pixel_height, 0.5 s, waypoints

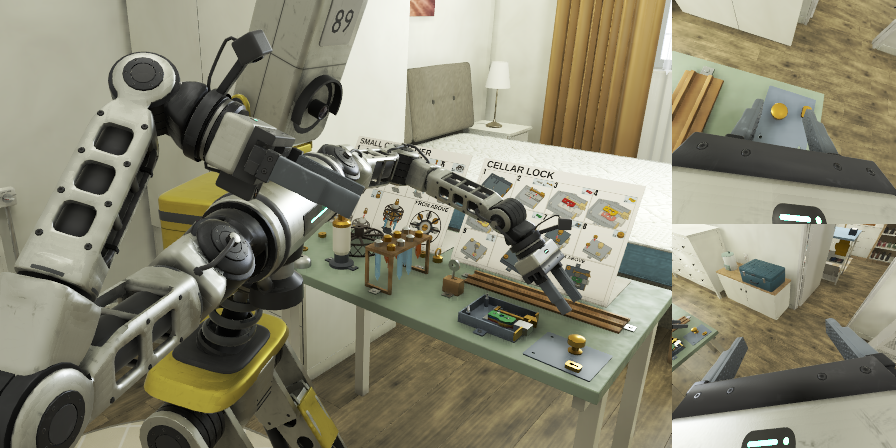R 10 161 514, 89 42 -17, -8 -22 -97, 110. L 467 542 1034, 55 71 -43, -62 1 -78, 56. Base. Camera 652, 0 34 94, 100 0 0

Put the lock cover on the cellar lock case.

R346194492 L580322071509511511500
